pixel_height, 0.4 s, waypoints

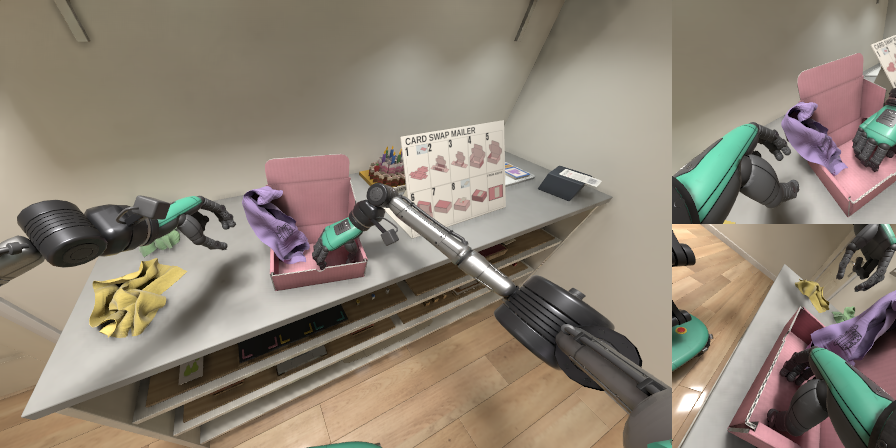R 8 474 384, 0 100 2, -98 0 -20, 50, tips 15 14 124, 21 79 125, 4 79 125, -12 80 122, -28 82 109. L -228 326 340, 41 88 24, 7 24 -97, 36, tips 15 -21 125, 24 -72 126, 6 -72 125, -10 -40 66, -21 -39 60. Base. Head -6 33. Camera 491, 1 66 75, 100 -1 0

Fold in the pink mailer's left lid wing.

R336266005499501500501t497501500i500504501m499501500r500501500l500500500 L211230169499501494501t500500500i501501500m500500500r500500499l500500500 B500500500 E501500
